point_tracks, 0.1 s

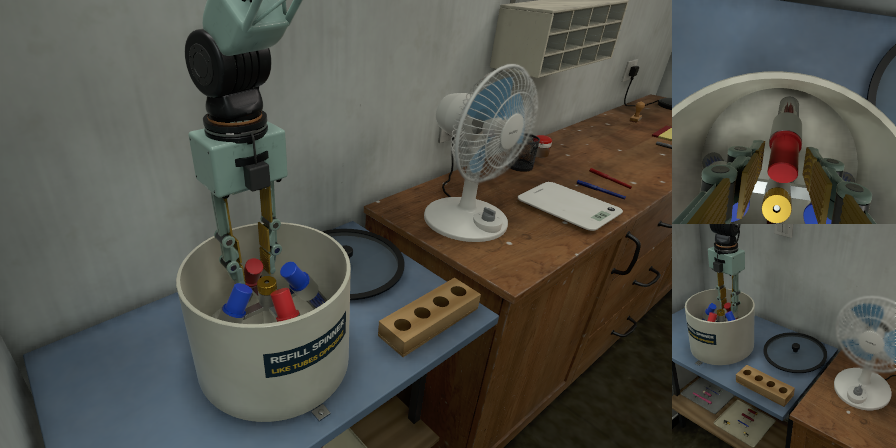R -144 69 789, 0 85 52, 79 -32 52, 46. Camera 658, 0 -85 -52
0: (244.2, 202.2, 0.726)
1: (233.9, 270.4, 0.772)
2: (267.9, 256.5, 0.806)

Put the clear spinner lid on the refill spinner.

0: (242.6, 188.6, 0.713)
1: (230.6, 259.4, 0.757)
2: (268.4, 244.6, 0.795)
